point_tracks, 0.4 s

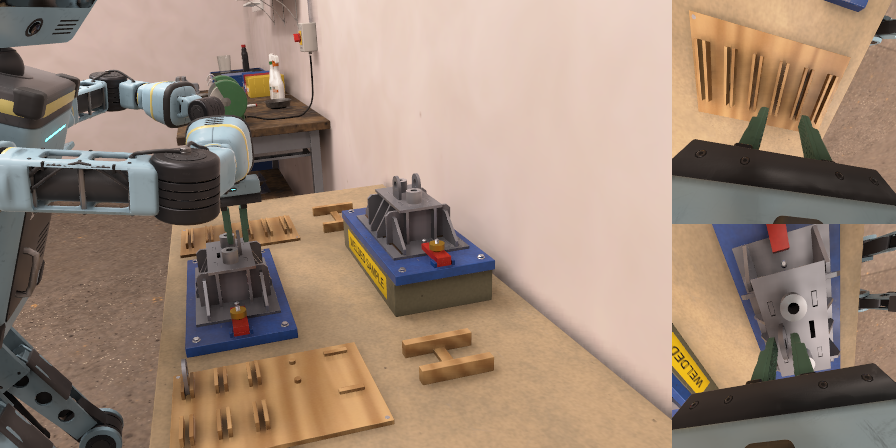R -202 26 1188, 7 94 34, -97 14 -20, 20. L -315 -90 1539, 7 94 33, -97 14 -21, 43. Base. Camera 536, -7 -94 -33
0: (229.0, 179.2, 1.148)
1: (246.5, 234.1, 1.192)
2: (227.0, 237.0, 1.184)
10: (210.4, 144.5, 1.499)
11: (204.6, 190.6, 1.532)
12: (228.6, 187.5, 1.545)
base: (0.000, 0.000, 0.000)

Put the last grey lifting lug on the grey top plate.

0: (219.7, 169.0, 1.093)
1: (238.3, 227.0, 1.137)
2: (217.8, 230.0, 1.129)
